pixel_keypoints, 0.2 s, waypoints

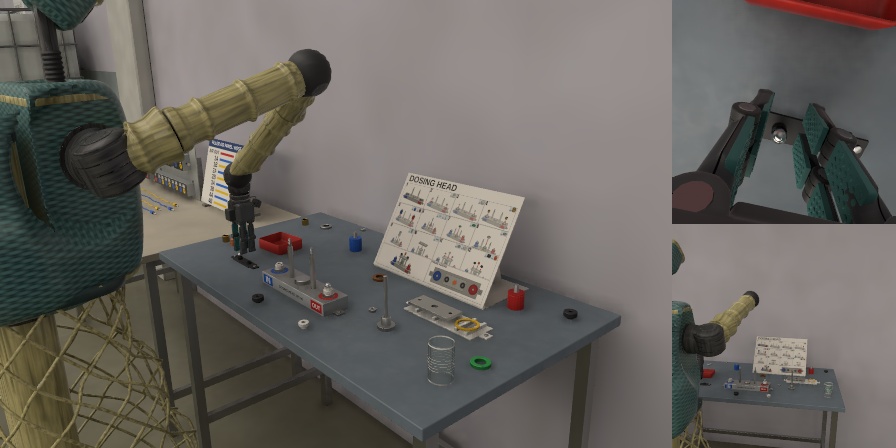R -294 69 1896, 5 96 29, 59 21 -78, 30. Base. Camera 668, -4 -95 -30

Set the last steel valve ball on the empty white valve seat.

R405481501405532501412537501 B500500500
